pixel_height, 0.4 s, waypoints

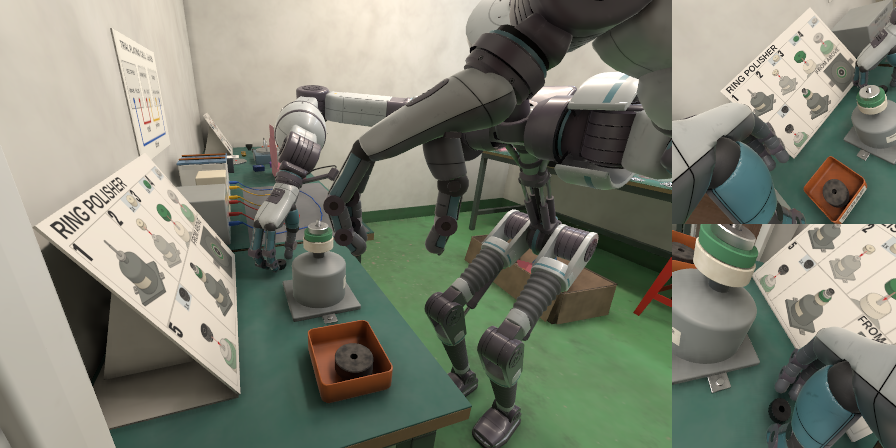R -129 346 653, 0 100 1, -53 1 -85, 40, tips 21 27 153, 33 87 155, 9 89 154. L 68 141 320, -1 100 0, 99 1 -11, 64, tips 21 -16 153, 30 -100 155, 6 -100 155. Camera 373, 0 37 93, 100 -1 0

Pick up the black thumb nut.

R278258024500500500501t500500501i500501500m500500501 L396234232500500500501t500500500i500501500
